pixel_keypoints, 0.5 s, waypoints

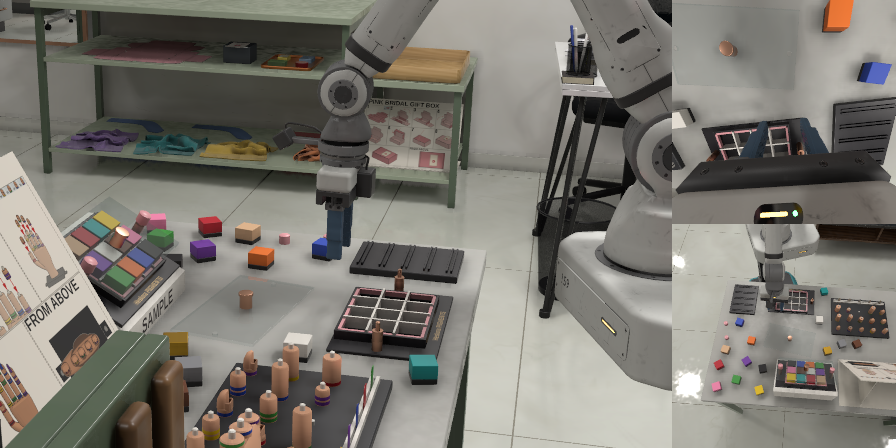R 4 28 1584, -4 94 33, 23 -31 92, 46. Camera 606, 3 -95 -32

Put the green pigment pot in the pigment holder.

R396372565383496566399476563
